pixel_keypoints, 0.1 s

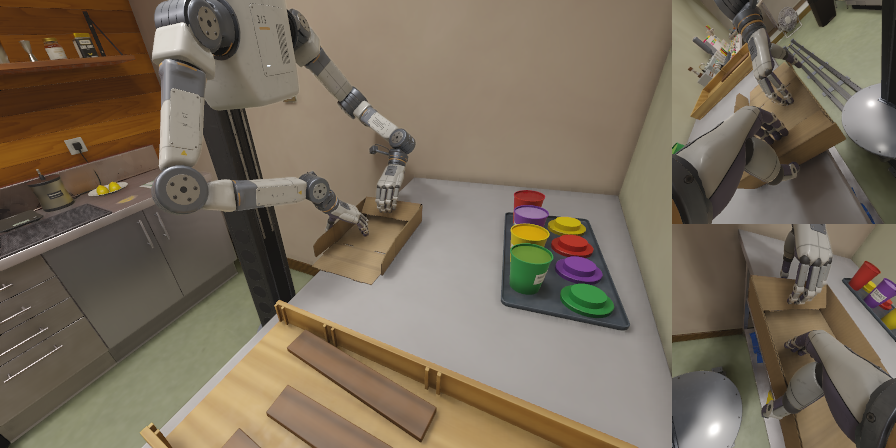R 28 25 971, -3 76 65, 96 -17 23, 96, tips 15 -8 123, 21 105 124, 4 107 125, -12 107 121, -28 104 102. L 174 -64 1043, 9 90 43, 54 -41 73, 46, tips 15 -17 124, 21 -77 125, 4 -78 125, -12 -77 122, -28 -80 109. Base. Camera 512, -13 -87 -48

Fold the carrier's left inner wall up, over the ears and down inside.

R511473506490520503522514504t500501500i500500500m495493503r500500500l500500500 L548429501554470506547481517t500500500i501500501m500502500r500500500l500500500 B500500500
